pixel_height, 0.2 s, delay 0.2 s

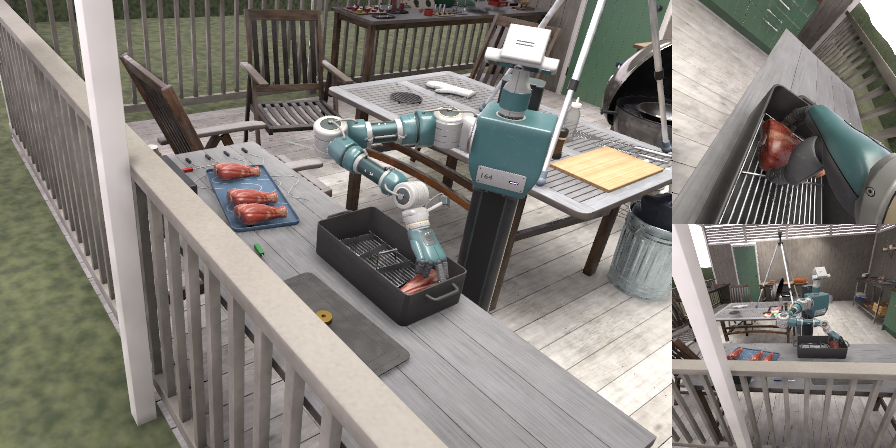R 306 837 1190, 0 100 -1, 49 -1 -87, 69, tips 15 6 125, 24 91 126, 7 89 125, -10 43 55, -22 42 51. Base. Camera 888, 4 50 86, 100 -8 0

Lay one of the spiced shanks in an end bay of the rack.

R426279050500500500486t499508499i499496501m500496499r500499501l501500501 B500500500
